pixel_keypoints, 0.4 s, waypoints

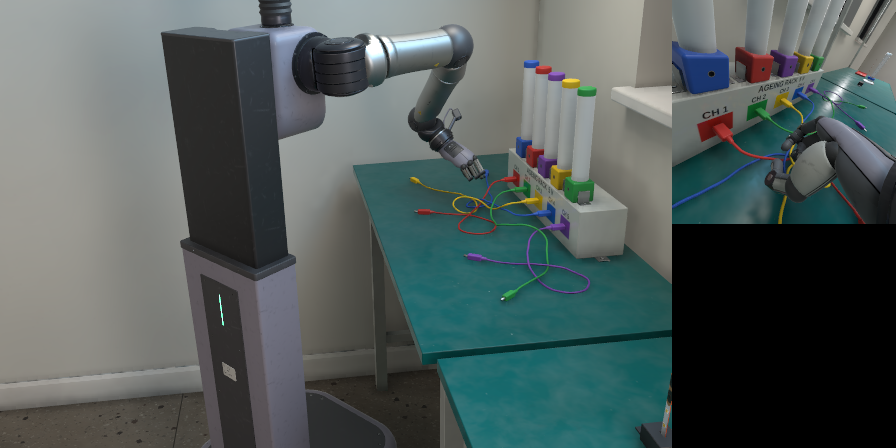R 353 -116 1781, 54 69 49, 37 33 -87, 7, tips 15 25 91, 15 54 91, 6 37 62, -8 34 56. Base. Camera 653, -5 -92 -38

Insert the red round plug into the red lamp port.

R622383477627431491639434494t500501500i500501500m500500500r500500499 B500499500
